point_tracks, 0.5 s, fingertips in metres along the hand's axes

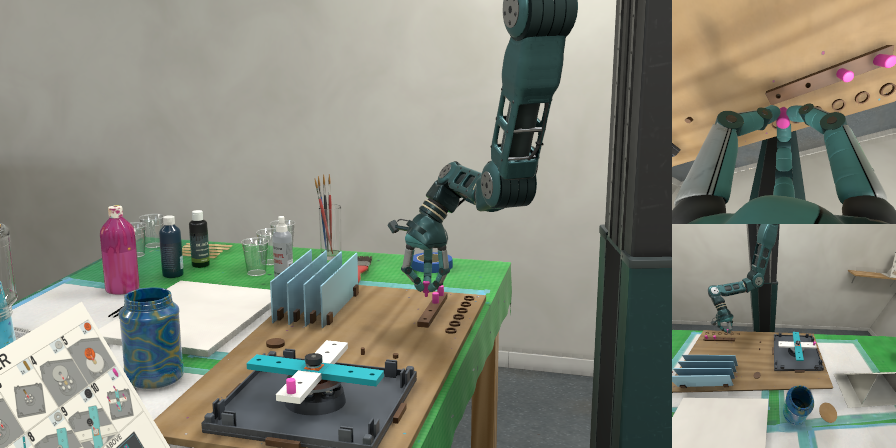R 202 135 2022, 2 97 26, 94 -11 33, 10, tips 0 -14 152, 11 6 152, -11 6 152. Base. Camera 753, -3 -97 -25
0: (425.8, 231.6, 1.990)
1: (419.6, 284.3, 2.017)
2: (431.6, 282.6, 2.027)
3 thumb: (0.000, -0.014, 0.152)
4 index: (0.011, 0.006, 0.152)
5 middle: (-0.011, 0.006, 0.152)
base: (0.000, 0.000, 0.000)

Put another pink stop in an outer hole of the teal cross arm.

0: (413.3, 228.5, 1.869)
1: (409.2, 284.6, 1.896)
2: (417.7, 283.1, 1.903)
3 thumb: (0.000, 0.001, 0.144)
4 index: (-0.008, -0.005, 0.140)
5 middle: (0.008, -0.004, 0.139)
